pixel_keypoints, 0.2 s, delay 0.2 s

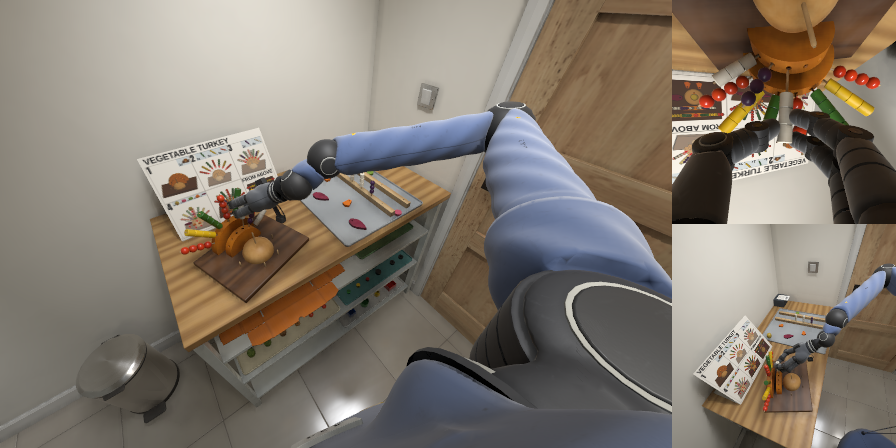R -291 -58 771, -75 14 65, -55 43 -72, 9, tips 0 -16 176, 15 15 178, -15 16 178. Base. Camera 667, 0 -72 -69

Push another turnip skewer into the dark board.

R428465511408472504404475513t500519492i500484493m500485494 B500500500
